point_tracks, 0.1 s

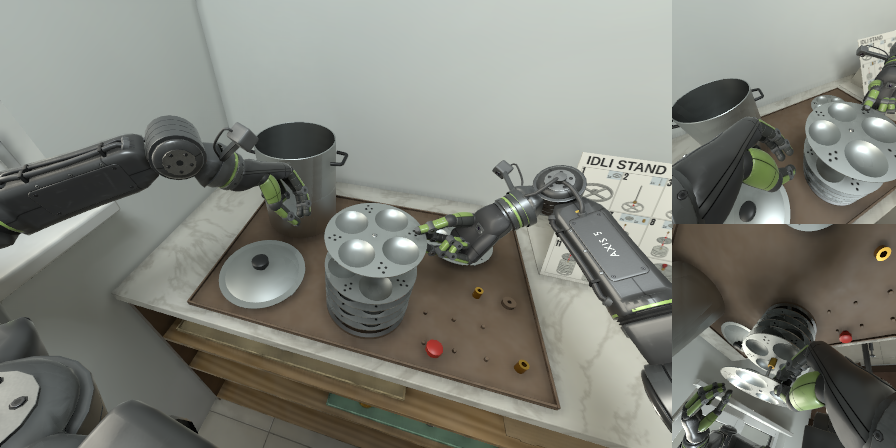R 152 18 509, -99 1 -12, -8 75 65, 0, tips 15 40 124, 24 50 126, 6 51 125, -10 43 56, -22 42 51. L -69 -17 521, 45 77 45, -40 63 -67, 12, tips 15 -34 124, 24 -60 125, 6 -60 125, -10 -40 66, -22 -39 59. Base. Camera 1441, 0 -73 -68
0: (481.2, 232.2, 0.524)
1: (420.9, 228.8, 0.503)
2: (417.9, 237.0, 0.516)
3: (0.015, 0.040, 0.124)
4: (0.024, 0.050, 0.126)
5: (0.006, 0.051, 0.125)
6: (-0.010, 0.043, 0.056)
7: (-0.022, 0.042, 0.051)
10: (260.3, 156.8, 0.467)
11: (293.2, 219.1, 0.511)
12: (301.5, 208.7, 0.532)
13: (0.015, -0.034, 0.124)
14: (0.024, -0.060, 0.125)
15: (0.006, -0.060, 0.125)
16: (-0.010, -0.040, 0.066)
17: (-0.022, -0.039, 0.059)
base: (0.000, 0.000, 0.000)

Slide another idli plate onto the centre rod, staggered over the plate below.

0: (481.2, 230.9, 0.528)
1: (421.4, 227.5, 0.507)
2: (418.4, 235.6, 0.520)
3: (0.023, 0.079, 0.101)
4: (0.017, 0.030, 0.116)
5: (0.005, 0.036, 0.115)
6: (-0.010, 0.042, 0.056)
7: (-0.021, 0.042, 0.051)
10: (260.2, 156.8, 0.467)
11: (293.0, 219.1, 0.510)
12: (301.4, 208.7, 0.532)
13: (0.015, -0.033, 0.124)
16: (-0.010, -0.040, 0.065)
17: (-0.021, -0.039, 0.059)
